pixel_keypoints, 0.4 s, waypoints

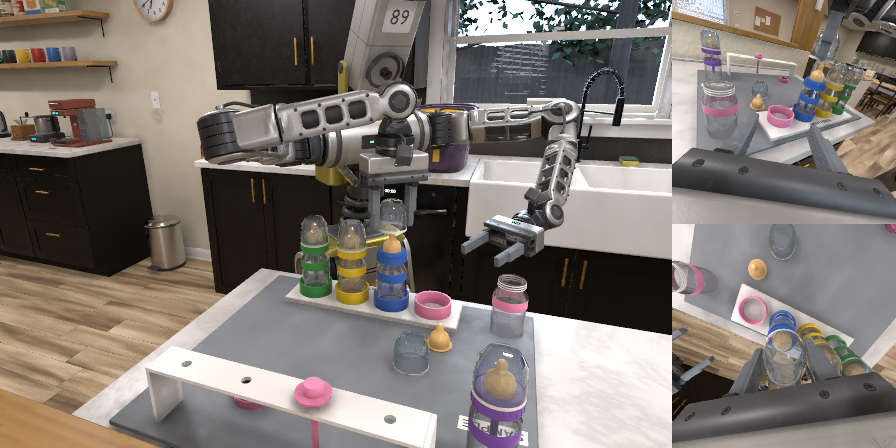R 101 -7 790, 2 95 32, -96 11 -27, 54. L 291 58 868, -81 36 -46, -57 -26 78, 68. Base. Camera 450, -2 -94 -33

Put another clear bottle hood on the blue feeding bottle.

R557423525572515524538522525 L682509500 B500500500
